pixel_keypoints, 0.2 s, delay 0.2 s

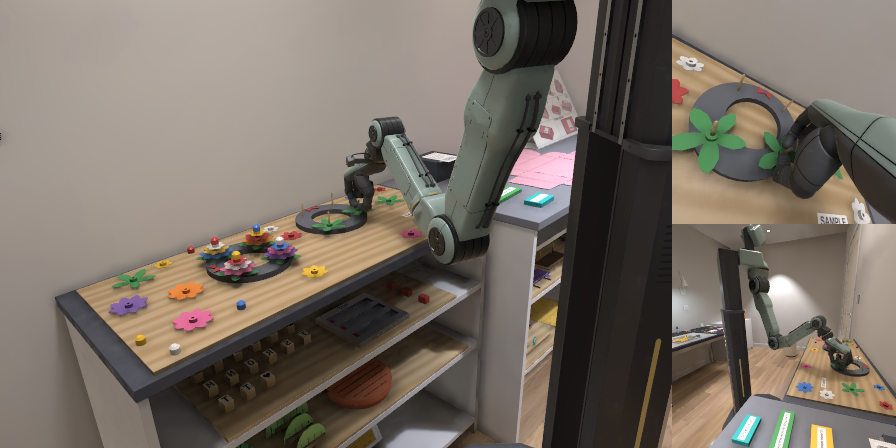R 65 -40 1390, 6 93 36, -44 -30 85, 1, tips 22 42 129, 24 71 131, 8 53 80, -13 50 71. Base. Camera 514, -6 -93 -37

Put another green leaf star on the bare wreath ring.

R520419502524483505522481500t500503499i500498499m500500499r500500500 B500500500
